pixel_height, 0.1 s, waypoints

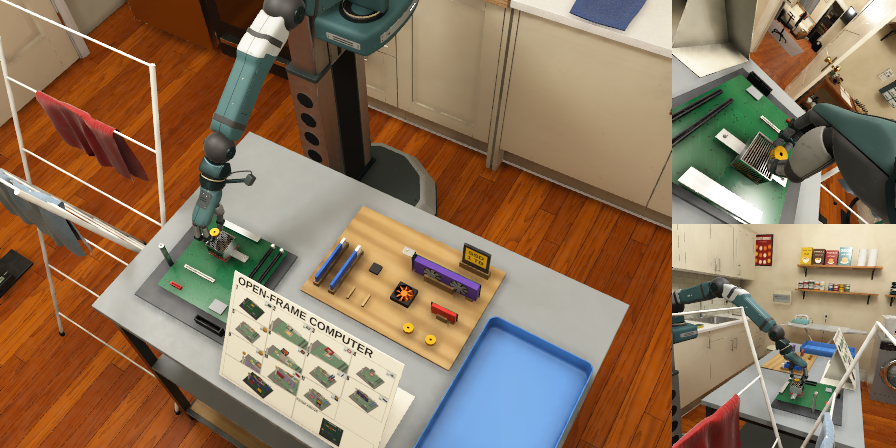R -442 1450 997, 0 100 0, -56 0 -83, 18, tips 15 28 124, 23 61 125, 6 62 125. Base. Camera 1547, -8 82 57, 100 9 0

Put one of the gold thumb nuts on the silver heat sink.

R199230069500508501486t501506499i500496499m501497499 B499500499
